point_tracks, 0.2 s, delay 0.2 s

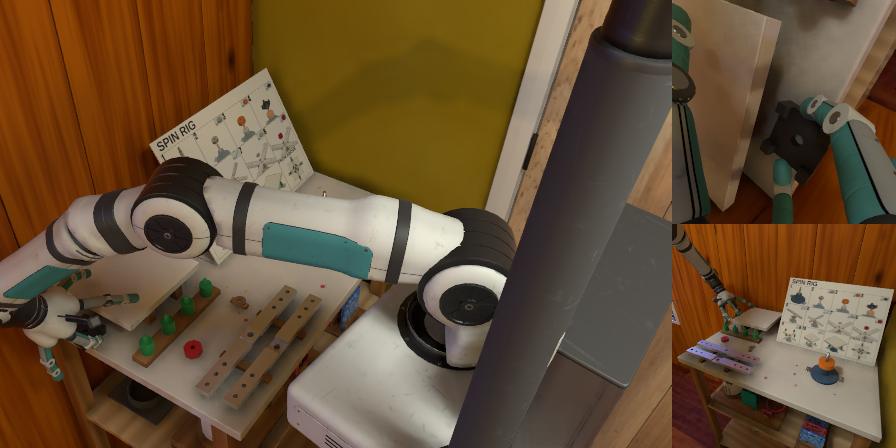R -470 192 1145, 23 31 92, -87 49 5, 149, tips 0 -105 140, 30 -5 153, 61 83 140, -25 32 149, -97 -31 140. Base. Camera 952, 7 -76 -65
0: (44.0, 313.8, 1.035)
1: (124.7, 302.9, 1.141)
2: (48.9, 346.2, 1.150)
3: (0.000, -0.105, 0.140)
4: (0.030, -0.005, 0.153)
5: (0.061, 0.083, 0.140)
6: (-0.025, 0.032, 0.149)
7: (-0.097, -0.031, 0.140)
base: (0.000, 0.000, 0.000)

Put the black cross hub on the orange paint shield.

0: (37.6, 293.2, 1.000)
1: (117.9, 286.1, 1.107)
2: (46.5, 326.9, 1.114)
4: (0.021, -0.001, 0.151)
6: (-0.020, 0.028, 0.148)
